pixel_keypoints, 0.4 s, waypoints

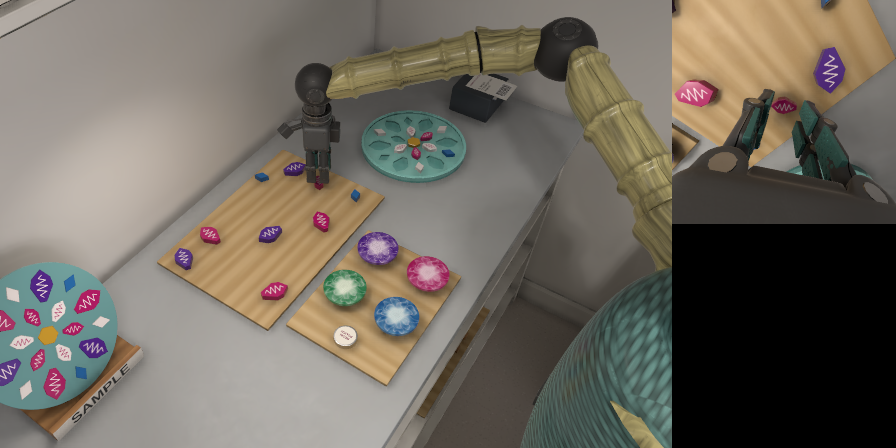R -40 -127 1423, 0 68 73, 8 -73 68, 36. Base. Camera 1823, 0 -68 -74

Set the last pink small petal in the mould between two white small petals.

R481359496488431497477410495 B500500500
